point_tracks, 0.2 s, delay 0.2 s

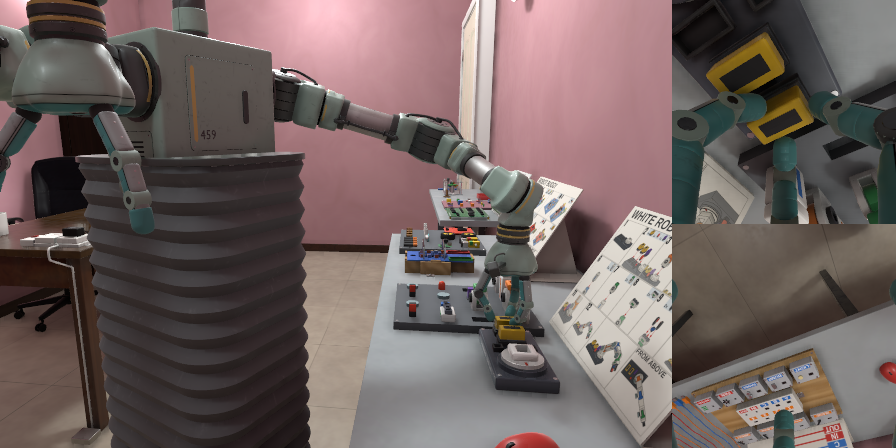R -231 -12 432, 1 98 19, 90 -9 43, 142, tips 0 -82 147, 71 41 147, -71 41 147. L 335 179 907, 0 98 20, -99 -4 16, 33, tips 0 28 147, 20 -11 148, -20 -11 148. Base. Camera 413, -2 -98 -18
0: (73.6, 76.8, 0.410)
1: (-16.9, 217.5, 0.398)
2: (178.9, 203.2, 0.467)
3: (0.000, -0.082, 0.147)
4: (0.071, 0.041, 0.147)
5: (-0.071, 0.041, 0.147)
10: (510.2, 255.1, 0.882)
11: (491.2, 313.0, 0.911)
12: (519.3, 314.8, 0.902)
13: (0.000, 0.028, 0.147)
14: (0.020, -0.011, 0.148)
15: (-0.020, -0.011, 0.148)
base: (0.000, 0.000, 0.000)

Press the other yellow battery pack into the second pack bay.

0: (73.1, 76.6, 0.410)
1: (-17.2, 217.3, 0.398)
2: (178.5, 202.9, 0.468)
10: (511.0, 250.4, 0.880)
11: (493.0, 309.1, 0.907)
12: (522.5, 310.4, 0.898)
13: (0.000, 0.025, 0.147)
14: (0.023, -0.013, 0.147)
15: (-0.022, -0.013, 0.147)
